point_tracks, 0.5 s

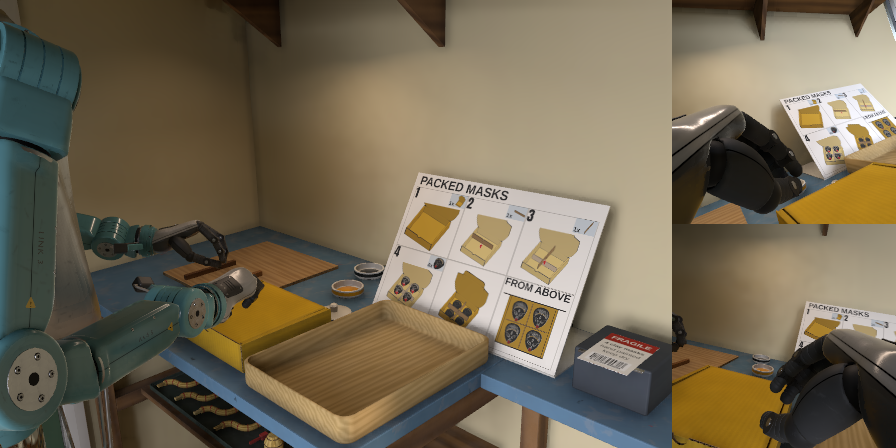R -169 137 1096, -8 47 88, 70 -60 39, 19, tips 16 31 123, 23 66 124, 6 64 124. L -238 75 1324, 76 65 -5, -64 74 -20, 0, tips 15 -42 123, 24 -55 125, 6 -56 124. Base. Camera 571, -3 -96 -29
0: (229.8, 276.2, 0.990)
1: (225.0, 312.7, 1.088)
2: (242.7, 297.6, 1.103)
3: (0.016, 0.031, 0.123)
4: (0.023, 0.066, 0.124)
5: (0.006, 0.064, 0.124)
10: (172.6, 221.7, 1.330)
11: (213.7, 263.8, 1.322)
12: (220.4, 256.3, 1.326)
13: (0.015, -0.042, 0.123)
14: (0.024, -0.055, 0.125)
15: (0.006, -0.056, 0.124)
base: (0.000, 0.000, 0.000)

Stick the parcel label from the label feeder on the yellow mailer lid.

0: (279.5, 280.7, 0.925)
1: (281.5, 322.5, 1.022)
2: (303.2, 304.5, 1.034)
3: (0.015, 0.027, 0.124)
4: (0.024, 0.066, 0.125)
5: (0.007, 0.066, 0.125)
10: (177.8, 215.9, 1.330)
11: (217.0, 259.8, 1.320)
12: (225.9, 251.0, 1.332)
13: (0.015, -0.036, 0.125)
14: (0.024, -0.058, 0.126)
15: (0.006, -0.057, 0.125)
